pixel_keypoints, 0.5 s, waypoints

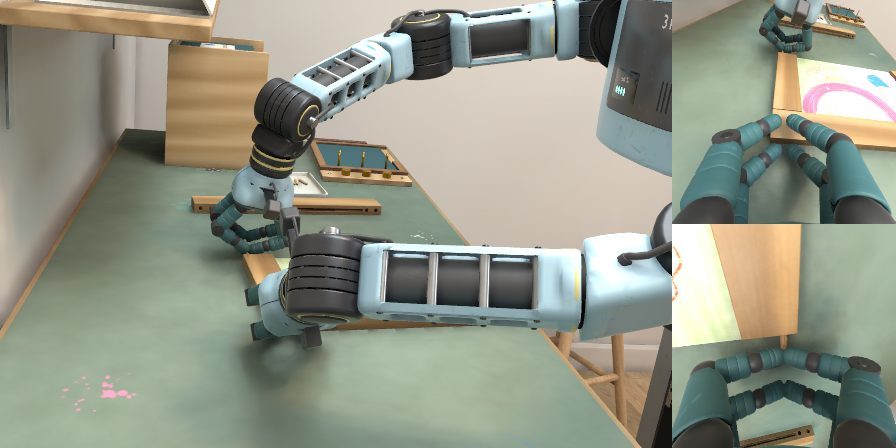R -130 39 1097, -31 85 42, -93 -18 -32, 0, tips 19 -6 109, 19 6 109, -19 6 109, -19 -6 109. L -55 99 864, -22 23 95, 96 -13 25, 4, tips 19 10 131, 19 -10 131, -19 -10 131, -19 10 131. Base. Camera 396, 10 -95 -31

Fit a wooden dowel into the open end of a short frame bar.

R432431494416543495402540495t500506495i501491493m500492494r500507494 L468609501458629500442633502t500500499i500500500m500495501r500500500 B500500500
